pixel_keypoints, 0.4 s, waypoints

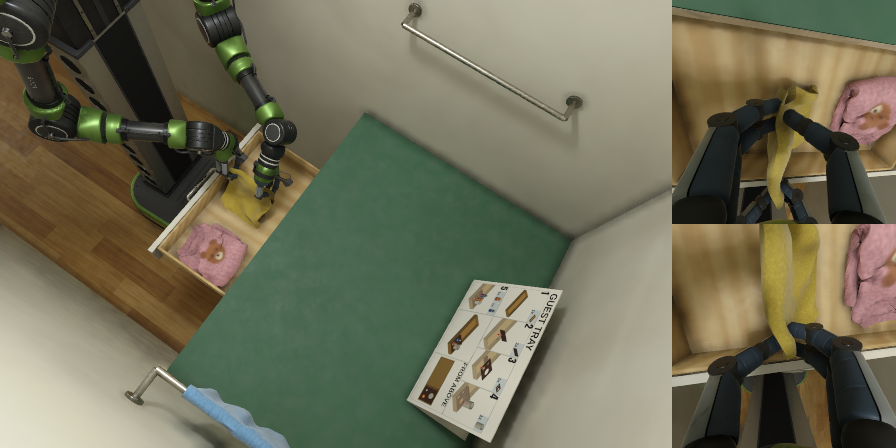R -325 -167 1463, 3 54 84, -53 72 -45, 1, tips 0 -8 142, 12 11 145, -12 10 145. L -216 -98 1448, -10 48 87, -52 72 -45, 1, tips 0 7 142, 12 -11 145, -12 -10 145. Base. Camera 2170, 9 -33 -94

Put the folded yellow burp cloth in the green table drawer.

R409364558416401551414405554t500516492i500484493m500486494 L447399559445434555447432552t500485491i500515493m500515493 B500500500
